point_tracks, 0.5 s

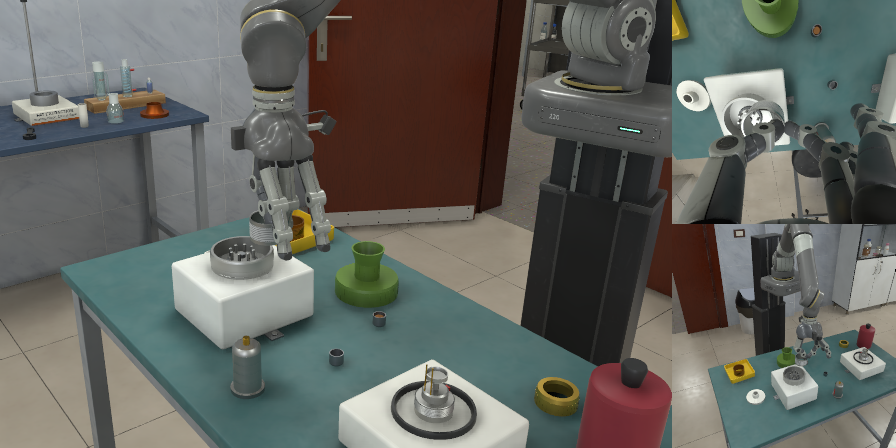R -92 -7 1099, -2 92 40, 50 35 -79, 0, tips 0 -11 175, 30 96 176, 0 9 178, -30 94 176. Camera 627, 2 -92 -40
0: (273.4, 142.9, 1.051)
1: (271.8, 216.2, 1.107)
2: (277.4, 220.8, 1.091)
3: (0.000, -0.011, 0.175)
4: (0.030, 0.096, 0.176)
5: (0.000, 0.009, 0.178)
6: (-0.030, 0.094, 0.176)

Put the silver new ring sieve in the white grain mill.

0: (240.3, 150.0, 1.077)
1: (241.3, 221.1, 1.133)
2: (243.5, 226.1, 1.115)
3: (0.000, -0.001, 0.170)
5: (0.000, -0.007, 0.170)
6: (-0.030, 0.095, 0.176)
